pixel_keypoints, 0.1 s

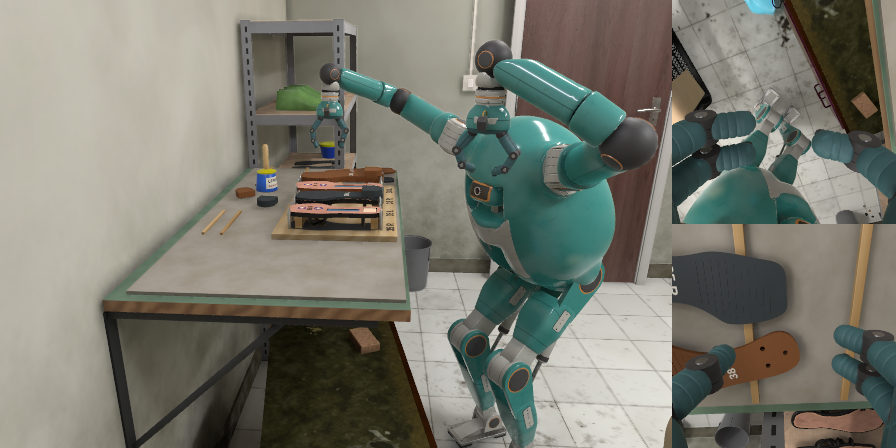R -24 -282 1832, -2 95 30, -100 -3 5, 69, tips 0 -44 145, 12 43 146, -12 43 146. L 317 -108 1123, 1 94 33, -89 -15 44, 35, tips 0 27 130, 12 -26 131, -12 -26 131. Base. Camera 466, -1 -95 -33

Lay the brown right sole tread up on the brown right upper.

R494328501507380500479379502t500500500i500500500m500500500 L651339500t500500500i500501500m500501500 B500500500
